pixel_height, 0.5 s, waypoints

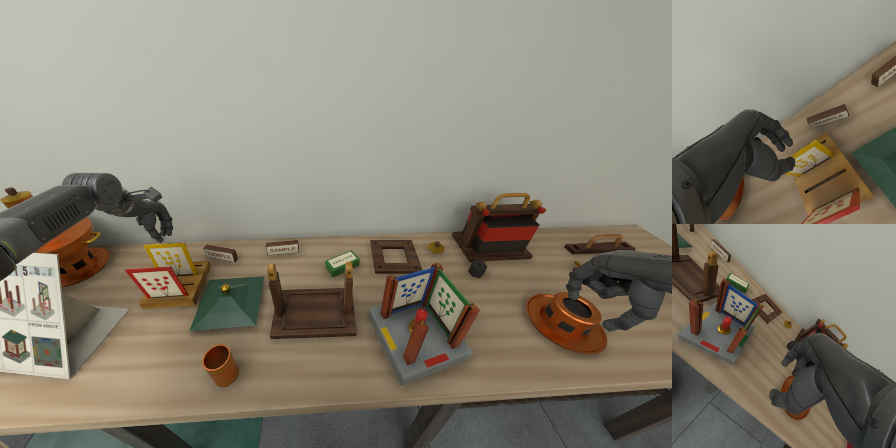R 411 355 244, 1 100 -1, -23 1 97, 25, tips 15 19 124, 15 75 125, 6 43 74, -10 40 66, -21 39 59. L -496 467 561, 1 100 -6, 6 -6 -100, 15, tips 15 -32 125, 24 -62 125, 7 -62 126, -10 -40 66, -21 -39 59. Base. Camera 659, 0 61 80, 100 0 0

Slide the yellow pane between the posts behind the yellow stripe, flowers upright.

R592307304500500500499t500500500i500500500m500500499r500500500l500501499 L158233190500499501501t500500500i500500500m500500500r500500499l500500500 B500500500
